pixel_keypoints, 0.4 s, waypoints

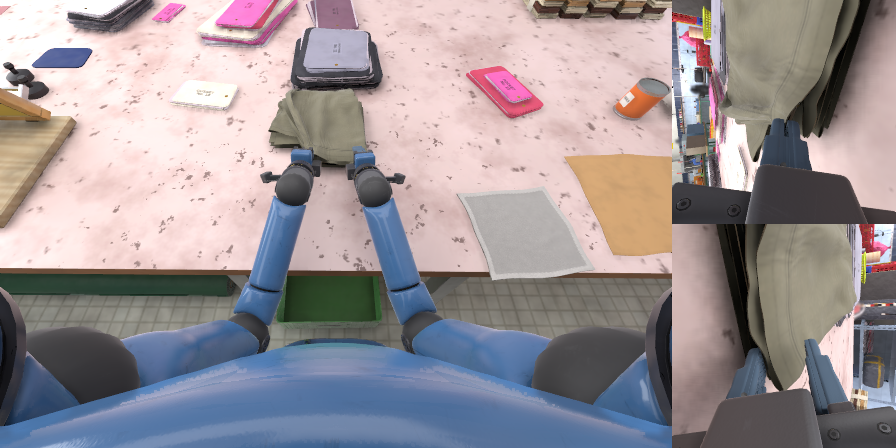R 64 -194 805, -10 -55 83, -5 -83 -56, 40. L -78 -197 785, 6 -56 83, -3 83 56, 2. Base. Head 0 60. Camera 651, 0 -50 -87

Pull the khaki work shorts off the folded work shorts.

R528417479520406481520376479 L465420500472399497472392503 B500500500 E499500
